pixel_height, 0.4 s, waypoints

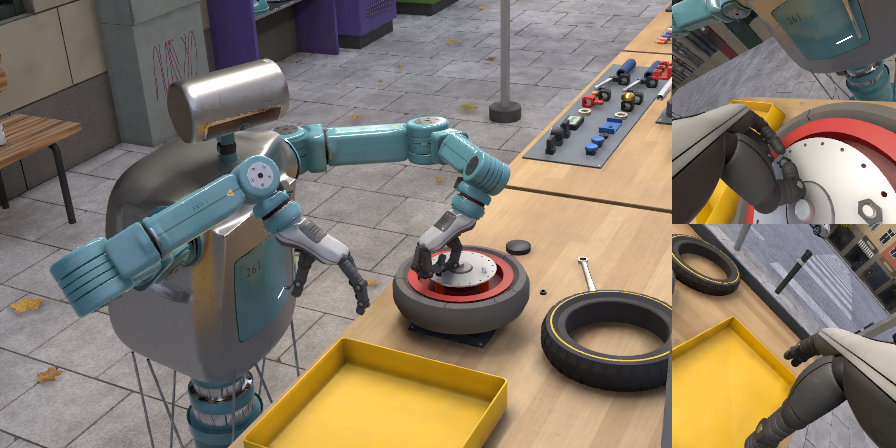R -69 754 1282, 0 100 0, 89 0 -45, 96, tips 15 -12 123, 21 106 124, 4 106 125. L 129 903 1583, 0 100 0, 88 0 48, 7, tips 20 -32 105, 18 -65 108, 7 -43 74. Base. Camera 1020, -3 44 90, 100 8 0

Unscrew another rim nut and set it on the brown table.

R329296265500500500500t500500500i500500500 L437277115500612499502t497503501i500501500m500500500 B500501500
